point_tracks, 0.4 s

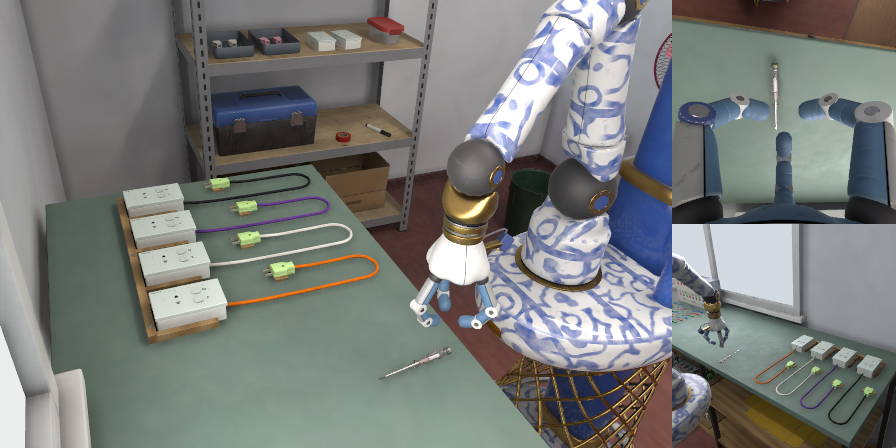R 169 145 884, -6 87 49, 1 49 -87, 34, tips 0 -25 133, 22 12 133, -22 13 133. Base. Camera 686, 5 -84 -54
0: (458.7, 251.5, 0.826)
1: (443.0, 307.5, 0.908)
2: (449.4, 329.8, 0.861)
3: (0.000, -0.025, 0.133)
4: (0.022, 0.012, 0.133)
5: (-0.022, 0.013, 0.133)
base: (0.000, 0.000, 0.000)

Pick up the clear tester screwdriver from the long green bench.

0: (461.6, 277.8, 0.855)
1: (437.9, 327.4, 0.939)
2: (459.9, 348.6, 0.901)
5: (-0.022, 0.012, 0.133)
